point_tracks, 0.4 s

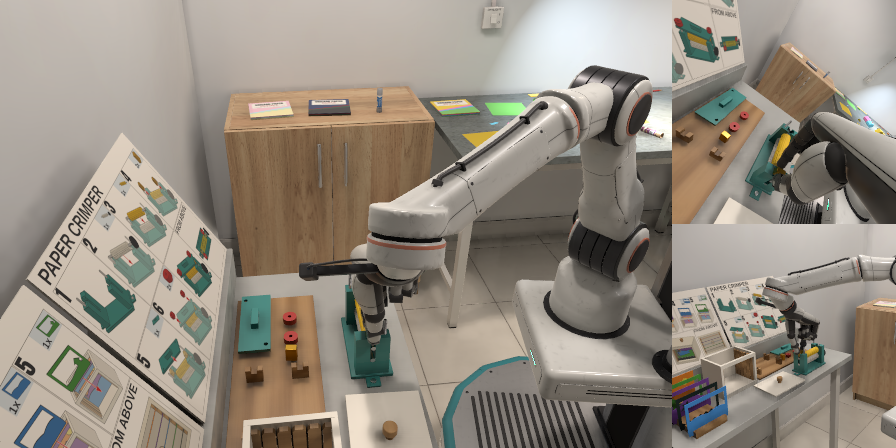R 56 162 825, 3 85 52, -6 -52 85, 2, tips 20 50 177, 23 83 179, 9 64 89, -15 61 79, -31 59 72. Base. Camera 678, -1 -85 -53
0: (371.0, 263.6, 0.763)
1: (371.4, 329.5, 0.816)
2: (369.7, 320.1, 0.835)
3: (0.020, 0.050, 0.177)
4: (0.023, 0.083, 0.179)
5: (0.009, 0.064, 0.089)
6: (-0.015, 0.061, 0.079)
7: (-0.031, 0.059, 0.072)
base: (0.000, 0.000, 0.000)

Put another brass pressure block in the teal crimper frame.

0: (339.1, 255.7, 0.766)
1: (341.4, 325.9, 0.812)
2: (340.0, 309.2, 0.846)
3: (0.021, 0.038, 0.177)
4: (0.021, 0.095, 0.178)
5: (0.009, 0.063, 0.098)
6: (-0.015, 0.058, 0.087)
7: (-0.031, 0.057, 0.078)
